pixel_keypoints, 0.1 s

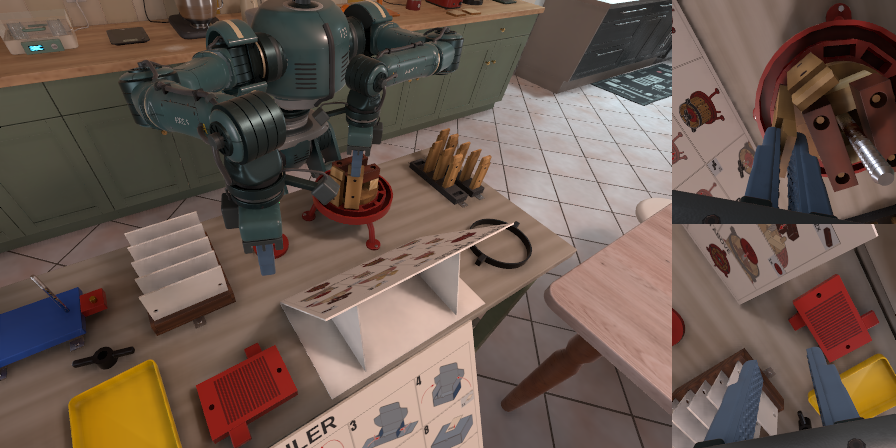R -103 46 495, -6 70 71, 21 71 -68, 36. L 46 -124 760, -5 70 71, 9 -71 70, 8. Base. Camera 677, 6 -70 -71

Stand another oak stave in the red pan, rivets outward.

R422452500 L524354516519421510519428517 B500500500
